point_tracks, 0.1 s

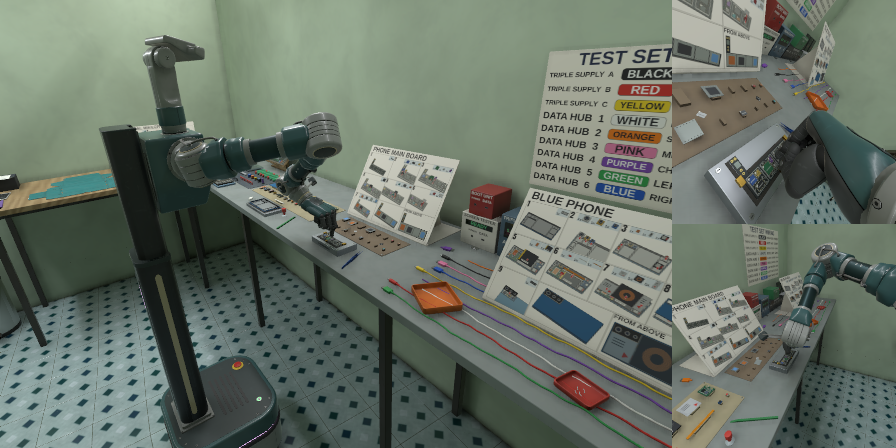R -17 32 1254, 24 93 28, 82 -4 -57, 0, tips 21 44 80, 18 47 124, 6 43 75, -10 40 66, -22 38 60. Base. Camera 565, -5 -92 -39
0: (321.1, 198.9, 1.220)
1: (327.5, 232.4, 1.260)
2: (332.3, 232.3, 1.248)
3: (0.021, 0.044, 0.080)
4: (0.018, 0.047, 0.124)
5: (0.006, 0.043, 0.075)
6: (-0.010, 0.040, 0.066)
7: (-0.022, 0.038, 0.060)
base: (0.000, 0.000, 0.000)

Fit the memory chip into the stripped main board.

0: (327.9, 197.1, 1.213)
1: (330.5, 230.2, 1.262)
2: (335.4, 230.8, 1.251)
4: (0.017, 0.048, 0.124)
5: (0.006, 0.044, 0.075)
7: (-0.022, 0.039, 0.060)
